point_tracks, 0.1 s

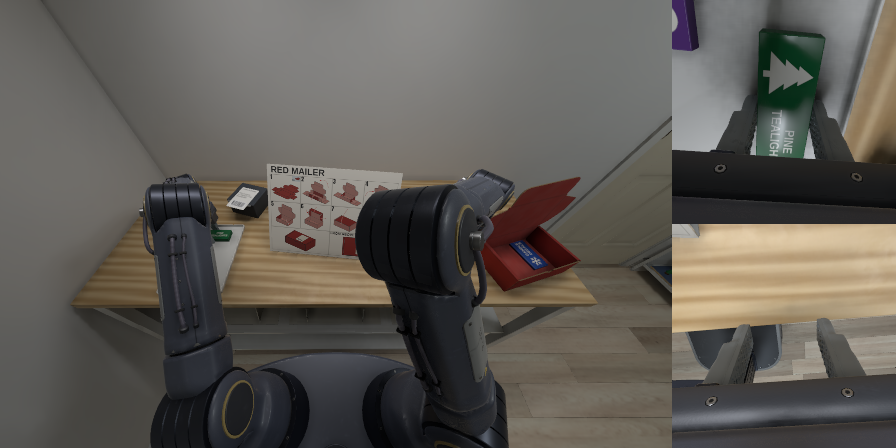R 290 85 599, 0 66 75, 100 0 0, 55. L -453 41 829, 0 66 75, -1 -75 66, 42. Base. Head 0 49. Camera 668, 0 -66 -75
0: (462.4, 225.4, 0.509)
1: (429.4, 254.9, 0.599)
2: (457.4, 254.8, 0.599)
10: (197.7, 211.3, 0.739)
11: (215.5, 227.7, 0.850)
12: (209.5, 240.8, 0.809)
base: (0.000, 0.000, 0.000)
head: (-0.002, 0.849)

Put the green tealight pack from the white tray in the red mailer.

0: (462.3, 225.4, 0.509)
1: (429.4, 254.8, 0.599)
2: (457.3, 254.7, 0.599)
10: (195.1, 207.3, 0.726)
11: (213.2, 225.0, 0.835)
12: (207.6, 237.0, 0.797)
